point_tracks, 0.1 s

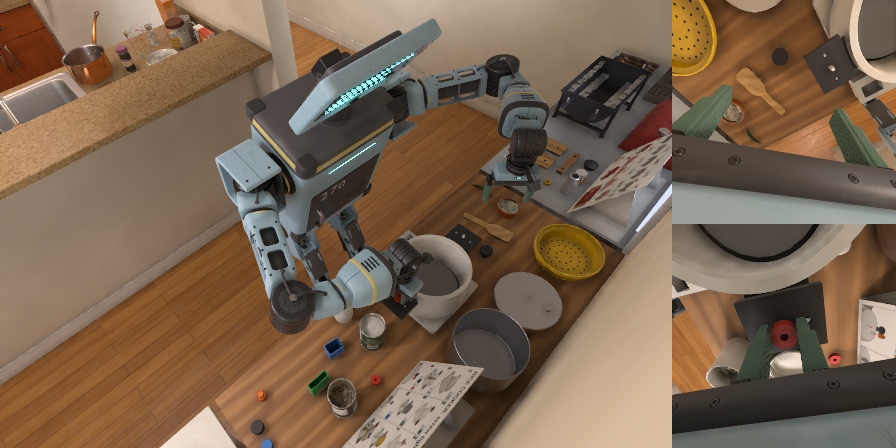R 183 209 1148, 7 61 79, 68 54 -48, 27. L 496 -77 1158, 7 62 78, -100 -2 10, 105. Base. Camera 1209, -7 -61 -79
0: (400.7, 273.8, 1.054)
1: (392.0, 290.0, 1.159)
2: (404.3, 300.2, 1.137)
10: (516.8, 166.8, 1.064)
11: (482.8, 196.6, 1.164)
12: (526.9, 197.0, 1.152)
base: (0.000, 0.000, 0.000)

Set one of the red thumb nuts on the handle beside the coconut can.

0: (400.2, 275.7, 1.060)
1: (395.1, 294.5, 1.160)
2: (400.3, 298.9, 1.150)
10: (517.0, 167.1, 1.064)
11: (482.9, 196.8, 1.164)
12: (527.1, 197.2, 1.152)
